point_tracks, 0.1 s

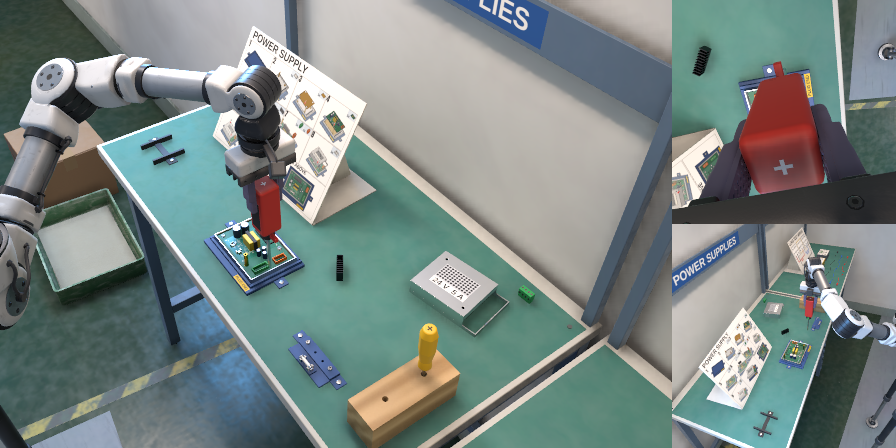R -126 -44 1224, -1 71 71, -79 43 -43, 42. Base. Camera 1094, 0 -72 -70
0: (258.7, 144.6, 1.139)
1: (278.1, 191.1, 1.237)
2: (248.7, 205.6, 1.211)
base: (0.000, 0.000, 0.000)

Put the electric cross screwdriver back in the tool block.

0: (277.7, 159.6, 1.103)
1: (293.9, 207.5, 1.200)
2: (268.5, 220.4, 1.177)
